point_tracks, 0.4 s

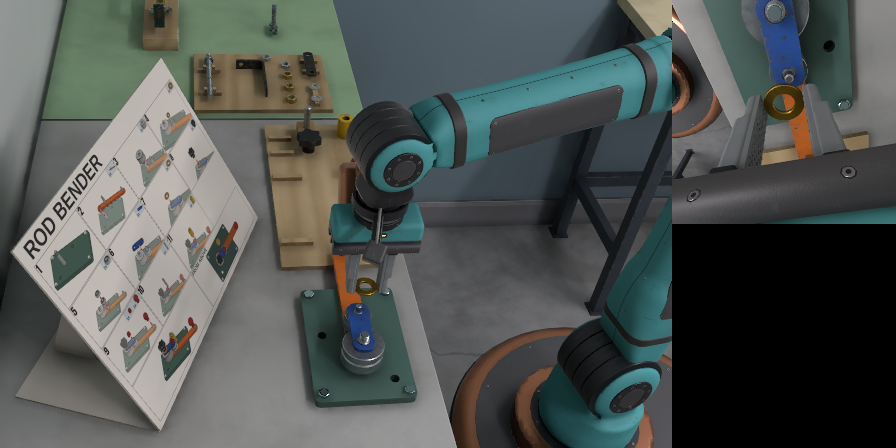R 40 77 1125, -9 74 66, -99 2 -16, 31. Camera 899, 9 -75 -66
0: (377.0, 213.3, 1.045)
1: (384.1, 280.5, 1.129)
2: (346.7, 281.5, 1.121)

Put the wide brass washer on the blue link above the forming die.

0: (378.6, 254.8, 1.009)
1: (381.4, 322.0, 1.091)
2: (352.1, 323.0, 1.085)
